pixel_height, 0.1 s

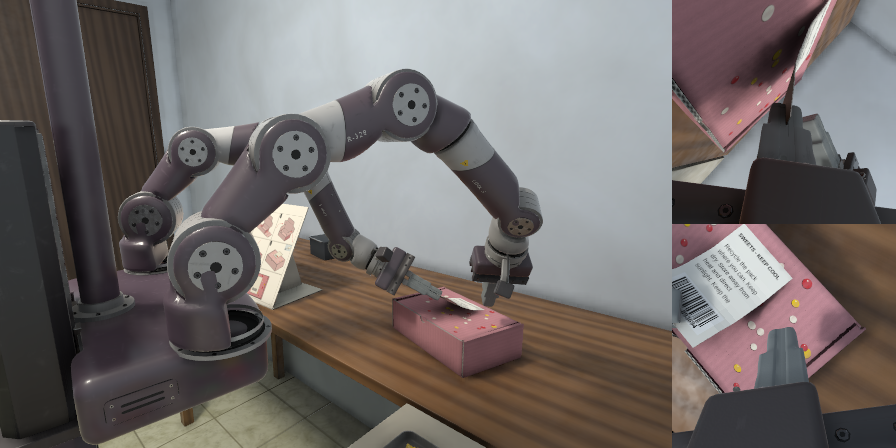R 294 313 742, 2 86 51, 99 6 -13, 0. L 203 327 805, 85 45 -28, 52 -82 25, 0. Base. Camera 446, -1 20 98, 100 3 0

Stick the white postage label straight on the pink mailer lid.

R470296117 L432300101500500500499 B500500500
